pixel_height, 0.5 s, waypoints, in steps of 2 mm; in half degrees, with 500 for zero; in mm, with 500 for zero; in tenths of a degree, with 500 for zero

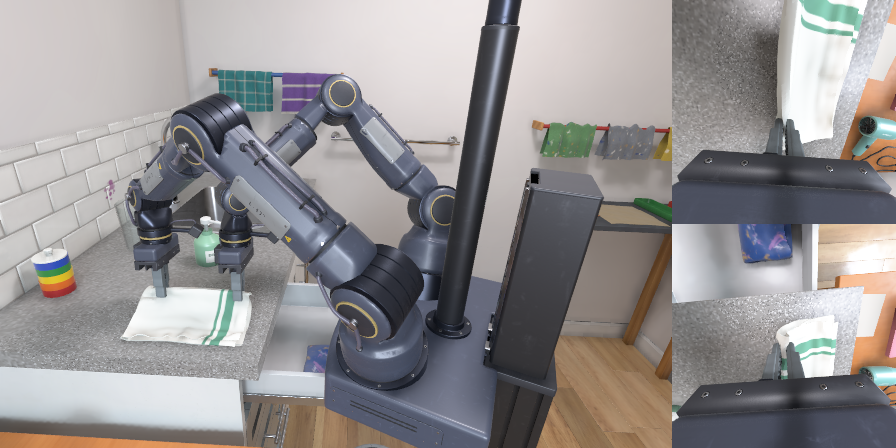R -203 481 720, 0 99 -11, -4 -11 -99, 7. L -376 481 725, 0 100 -10, -3 -10 -99, 4. Base. Camera 1451, 1 39 92, 100 -3 0

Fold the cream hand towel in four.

R238296479501500500499 L163293479501500500501 B500500500
